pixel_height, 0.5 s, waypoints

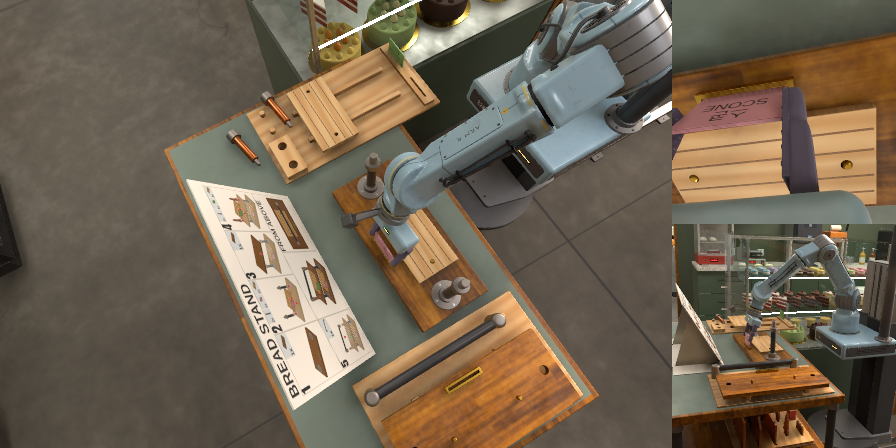R 48 780 239, -29 93 -20, -53 2 85, 69. Base. Camera 853, -5 95 32, 100 5 0

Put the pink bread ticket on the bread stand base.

R375233067502500501494 B500500500
